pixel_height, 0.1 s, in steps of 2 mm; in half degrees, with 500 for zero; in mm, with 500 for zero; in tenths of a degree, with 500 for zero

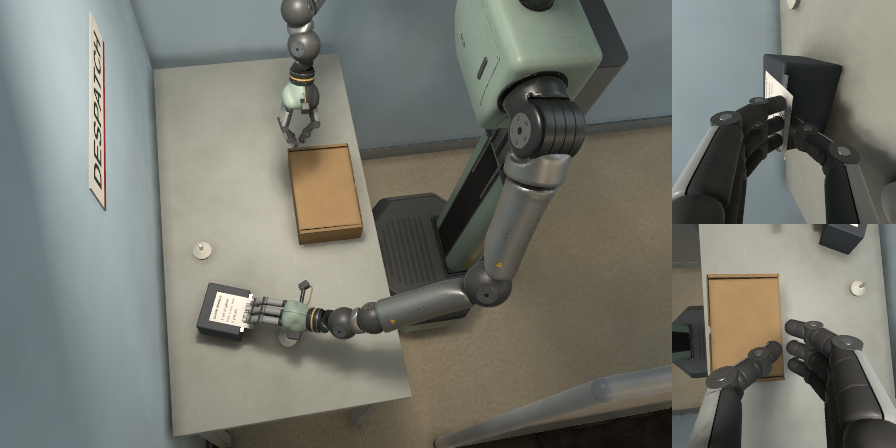R -11 1251 813, -4 86 -50, -98 -14 -16, 4, tips 0 -11 145, 23 10 147, 0 10 147, -23 10 146. L -105 1445 410, -93 32 18, 32 95 -6, 0, tips 0 10 145, 23 -7 147, 0 -7 147, -23 -7 147. Base. Camera 2304, 6 91 42, 100 -7 0

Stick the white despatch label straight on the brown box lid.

R297136526500500500499t500500500i500499500m500500500r500500500 L254312429500500500500t500484492i500509496m500509497r500509496 B500500500
